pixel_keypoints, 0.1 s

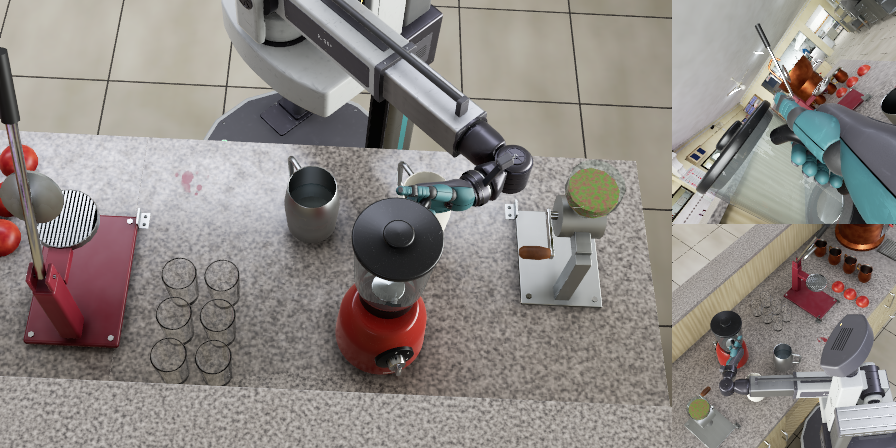R 135 16 1514, -36 79 -50, -93 -34 15, 0, tips 64 96 79, 21 37 74, 5 36 75, -11 37 76, -28 42 74. Camera 2501, 3 -47 -88

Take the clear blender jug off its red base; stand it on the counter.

R601430499585515499574509499t499500500i500500497m500500496r500500498l500499498
